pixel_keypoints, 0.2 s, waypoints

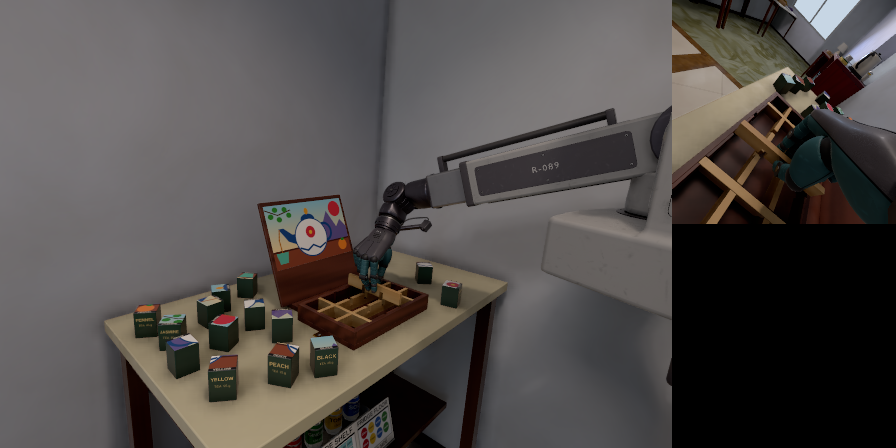R 92 148 883, -6 98 21, -63 12 -77, 5, tips 14 39 122, 23 59 122, 6 58 123, -8 28 64, -17 31 56. Base. Camera 390, 4 -97 -22

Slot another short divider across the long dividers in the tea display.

R541519501539590498535593504t500510497i500496498m500493497r500500498l500500501 B500500500
